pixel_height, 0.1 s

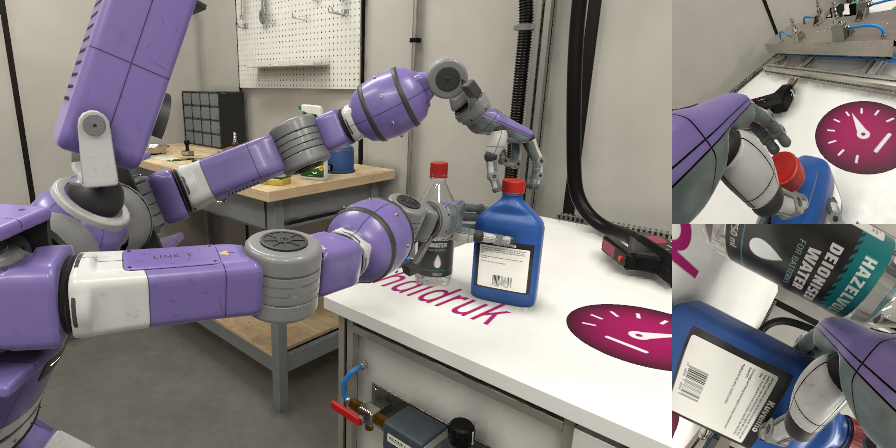R 305 267 907, 98 18 -9, 9 0 100, 57, tips 15 8 125, 21 81 125, 4 79 125, -13 79 122. L 318 169 897, 10 98 -19, -98 6 -21, 54, tips 15 -12 124, 23 -81 125, 6 -81 125, -11 -42 61. Camera 393, 0 26 96, 100 0 0

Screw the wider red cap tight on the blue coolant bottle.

R500233126500500500485t501535493i500484498m500487497r500495499 L514182224500500500501t500501500i500499500m501499500r501501505
